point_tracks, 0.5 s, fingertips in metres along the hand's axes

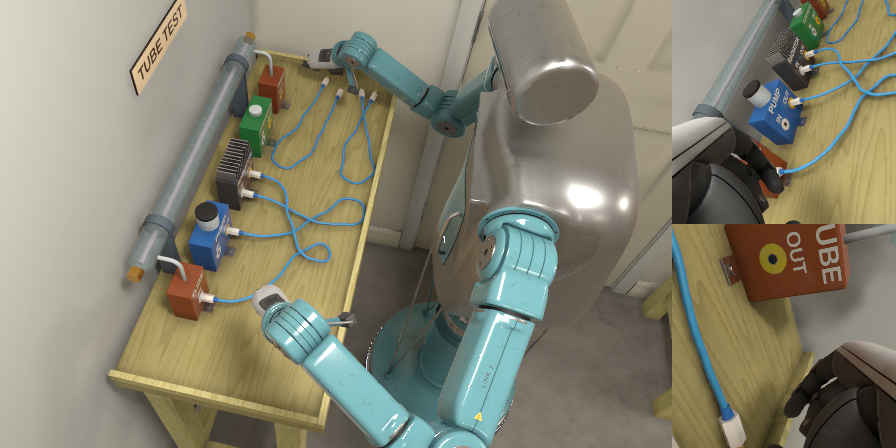R -28 -418 1597, 11 2 99, -97 -23 11, 15, tips 17 26 107, 17 68 107, 6 44 74. L -104 178 1011, -5 58 82, 52 71 -47, 15, tips 17 -26 107, 17 -69 107, 6 -43 74. Base. Camera 1108, 5 -58 -81
0: (318.8, 56.5, 1.478)
1: (331.0, 71.0, 1.596)
2: (318.6, 68.3, 1.599)
3 thumb: (0.017, 0.026, 0.107)
4 index: (0.017, 0.068, 0.107)
5 middle: (0.006, 0.044, 0.074)
10: (272.5, 292.7, 0.914)
11: (279.8, 334.1, 1.003)
12: (270.1, 317.8, 1.020)
13 thumb: (0.017, -0.026, 0.107)
14 index: (0.017, -0.069, 0.107)
15 middle: (0.006, -0.043, 0.074)
base: (0.000, 0.000, 0.000)

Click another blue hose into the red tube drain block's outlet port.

0: (317.9, 67.0, 1.513)
1: (330.6, 81.0, 1.630)
2: (318.7, 77.9, 1.634)
3 thumb: (0.017, 0.026, 0.106)
4 index: (0.017, 0.068, 0.108)
5 middle: (0.007, 0.044, 0.074)
13 thumb: (0.017, -0.025, 0.107)
14 index: (0.017, -0.068, 0.107)
15 middle: (0.006, -0.044, 0.074)
